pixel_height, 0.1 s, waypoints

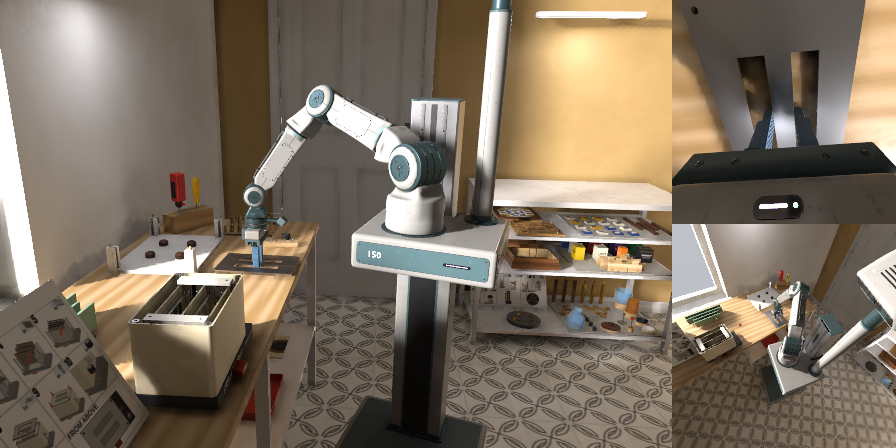R -244 609 1591, 0 100 0, -12 0 -99, 26. Base. Camera 623, 0 29 96, 100 -1 0

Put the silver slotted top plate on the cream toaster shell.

R256253043500501500475 B500500500
